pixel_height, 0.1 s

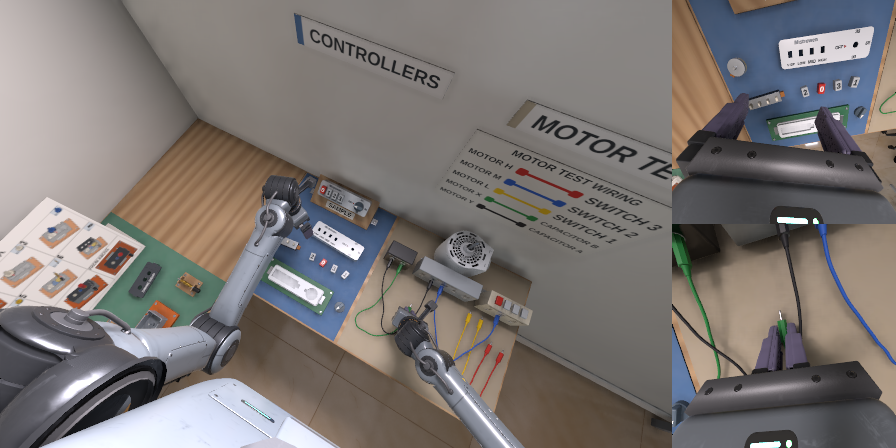R 239 935 42, 21 91 34, 85 0 -53, 11. L -117 779 304, 6 100 -1, 64 -4 -77, 94. Base. Camera 959, 0 93 36, 100 0 0

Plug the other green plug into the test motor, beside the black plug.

R410311056500500500489 L298222180
